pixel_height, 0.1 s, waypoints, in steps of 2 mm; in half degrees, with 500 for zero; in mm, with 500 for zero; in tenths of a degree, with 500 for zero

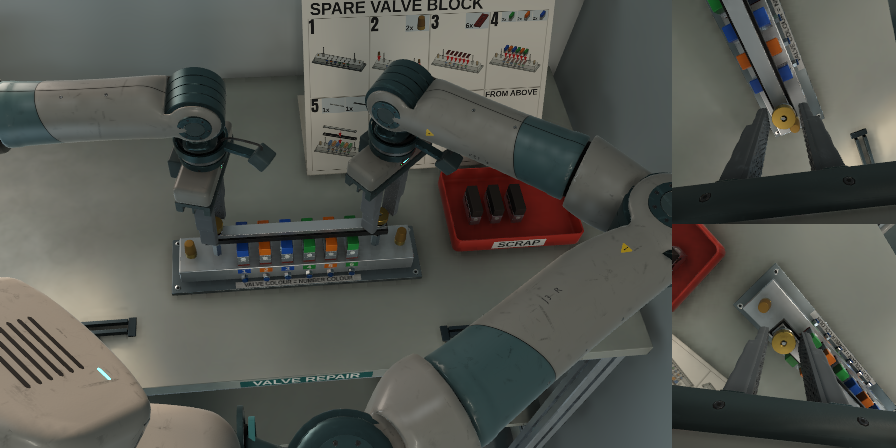R 117 933 645, 0 100 0, -69 0 -72, 37. L -132 933 618, 0 100 0, -16 0 -99, 36. Base. Camera 1854, 4 83 56, 100 -5 0

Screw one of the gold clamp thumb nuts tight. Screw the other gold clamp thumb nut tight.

R379214461500507500480 L212223460501507499481 B500500500
